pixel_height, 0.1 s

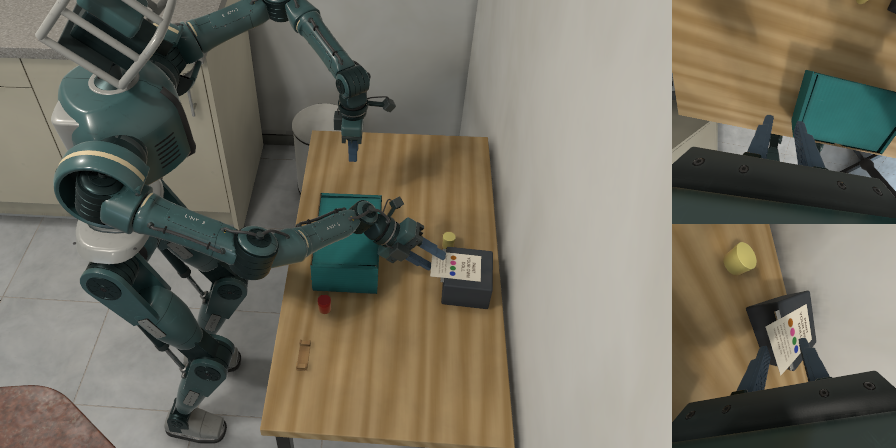R 194 1256 1034, 81 58 -13, 57 -82 -9, 41. L 14 1142 1288, 0 100 1, -9 1 -100, 30. Base. Camera 1346, -2 74 68, 100 3 0

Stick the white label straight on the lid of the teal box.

R432259089500500500460 B500500500
